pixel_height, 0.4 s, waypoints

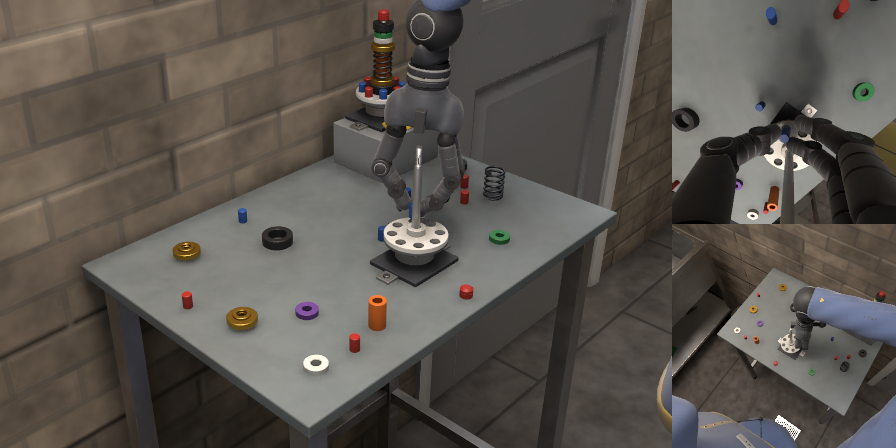R 110 601 1120, -7 100 -5, 97 6 -22, 11, tips 0 -15 176, 15 22 178, -15 14 175. Camera 686, 0 50 87, 100 1 0

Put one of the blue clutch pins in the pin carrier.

R413203076500499500489t500503499i500500500m500496499
